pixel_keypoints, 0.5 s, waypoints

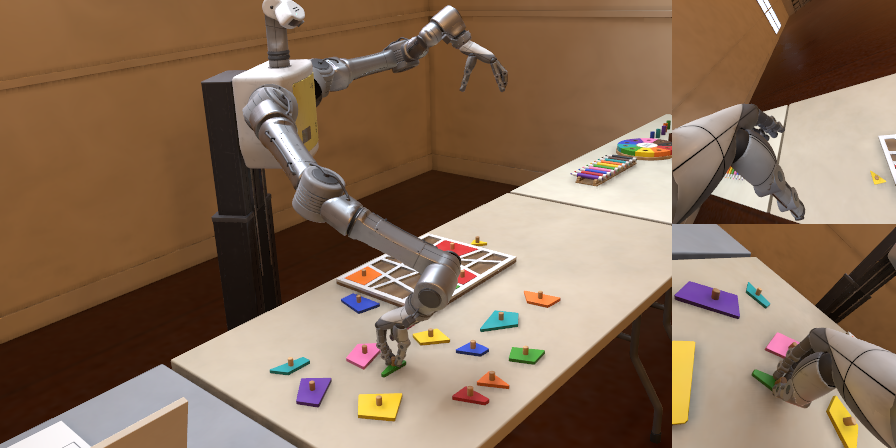R 133 308 1610, 7 93 35, -72 -20 66, 6, tips 17 39 134, 26 60 136, 7 62 135, -11 44 68. L 459 -428 2212, 7 93 36, -97 -2 25, 104, tips 9 10 133, 25 -112 135, 7 -113 135, -11 -113 131. Base. Camera 892, -7 -93 -35

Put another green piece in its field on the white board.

R554603503559675505552671502t500502500i499498499m500499499r500500499 L644237500624296500664295500 B500500500
